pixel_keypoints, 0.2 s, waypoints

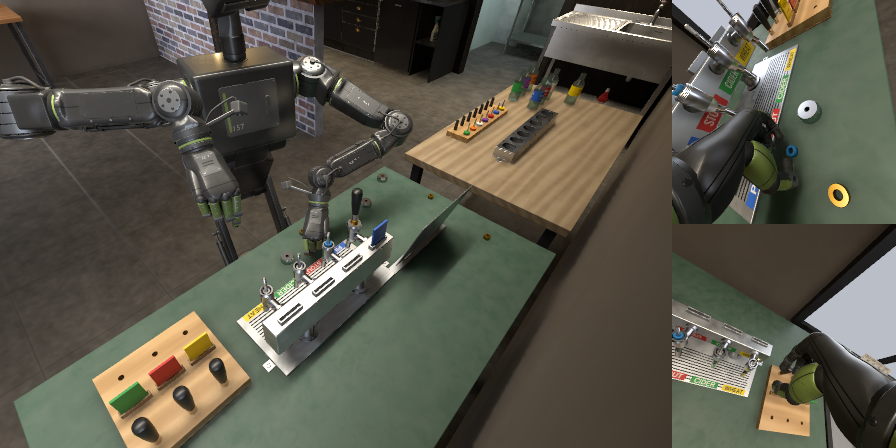R -207 -15 665, -2 72 69, 58 57 -58, 8, tips 15 30 125, 15 64 125, 6 43 74, -9 40 66, -22 39 59. L -77 75 1042, -3 73 69, 12 -68 72, 18, tips 17 -24 106, 17 -69 108, 7 -44 74, -10 -40 66, -21 -39 59. Base. Camera 1590, 3 -73 -69

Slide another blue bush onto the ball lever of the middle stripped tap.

R382411500392480503399494497t500499500i500500500m500500500r500500500l500500500 L473498512475535507473544514t500495500i500505500m500500499r500500500l500500499 B500500500
